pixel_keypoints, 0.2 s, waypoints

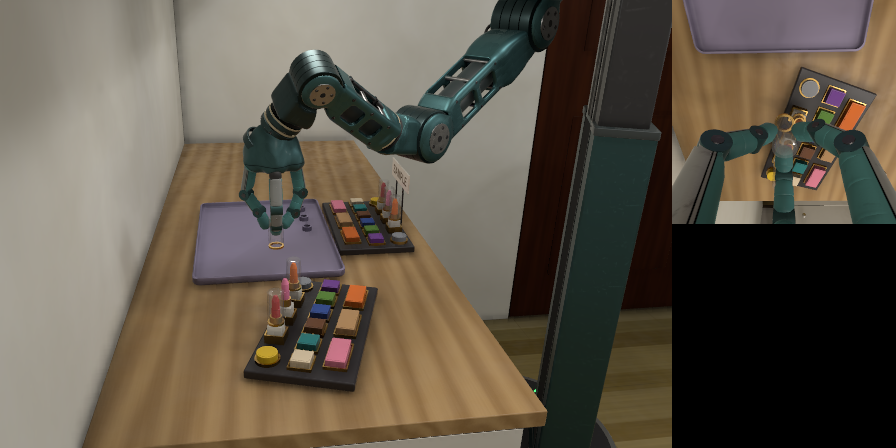R -98 -3 965, -1 92 38, 93 15 -33, 17, tips 0 -16 152, 15 9 152, -15 9 152. Base. Camera 510, 2 -93 -37

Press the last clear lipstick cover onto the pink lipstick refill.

R443395445438508443451510450t500520489i473484482m526485482 B500500500
